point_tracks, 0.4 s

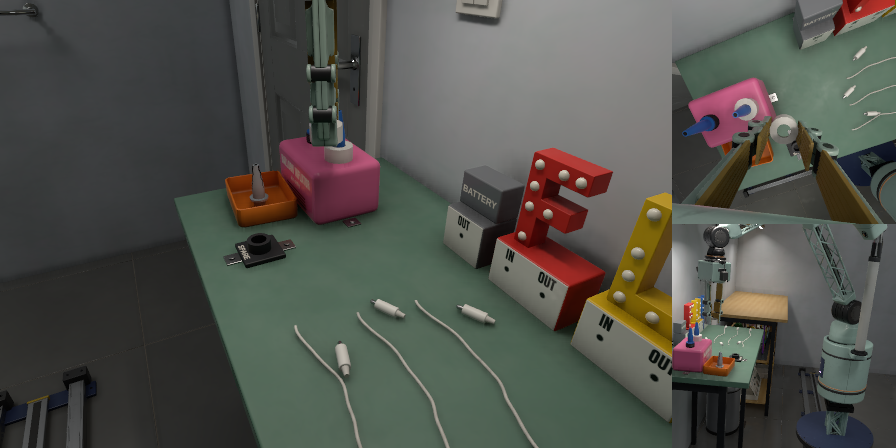R -14 -139 594, 2 85 52, -5 52 -85, 44. Camera 369, -1 -86 -51
0: (321.5, 23.1, 0.532)
1: (326.1, 112.6, 0.622)
2: (323.0, 127.8, 0.567)

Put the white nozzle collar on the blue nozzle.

0: (309.9, -8.6, 0.598)
1: (308.1, 77.5, 0.683)
2: (317.3, 86.0, 0.637)
